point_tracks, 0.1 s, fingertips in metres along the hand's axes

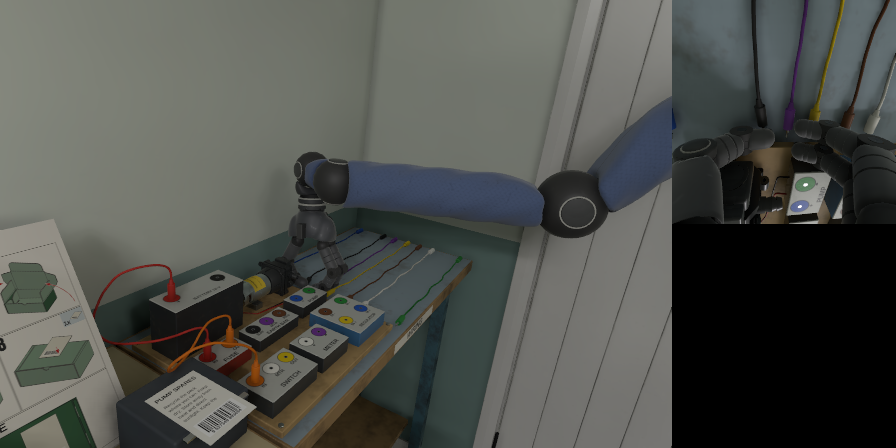R -55 144 1012, -2 99 17, 87 10 -48, 21, tips 0 -23 159, 15 21 160, -15 20 160. Base. Camera 1304, 8 -94 -33
0: (310.8, 234.7, 0.991)
1: (302.5, 286.0, 1.022)
2: (318.0, 289.1, 1.002)
3 thumb: (0.000, -0.023, 0.159)
4 index: (0.015, 0.021, 0.160)
5 middle: (-0.015, 0.020, 0.160)
base: (0.000, 0.000, 0.000)

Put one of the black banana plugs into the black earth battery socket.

0: (312.1, 233.5, 0.999)
1: (304.0, 284.4, 1.030)
2: (319.2, 287.4, 1.010)
3 thumb: (0.000, -0.022, 0.159)
5 middle: (-0.015, 0.021, 0.161)
